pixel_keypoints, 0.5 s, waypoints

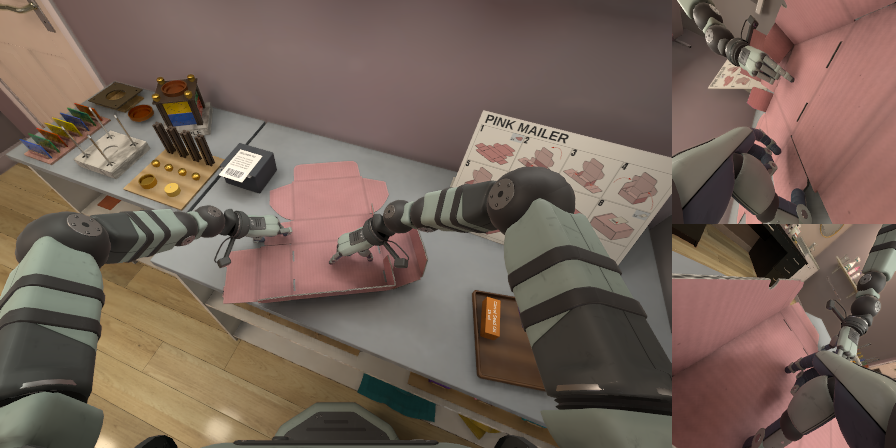R 35 92 796, -2 51 86, -100 6 -6, 61, tips 12 -12 102, 13 87 105, 5 37 62, -9 34 55. L -163 37 843, 11 31 94, -97 24 3, 33, tips 13 -8 91, 13 -69 91, 5 -36 62, -8 -34 56. Base. Head 0 54. Camera 711, 0 -58 -81

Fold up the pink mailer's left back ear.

R516525518527556514501559516t496508501i501487503m500500499r500500499 L426497500433521500449515500t500496499i500500500m500500501r500500500 B500500500
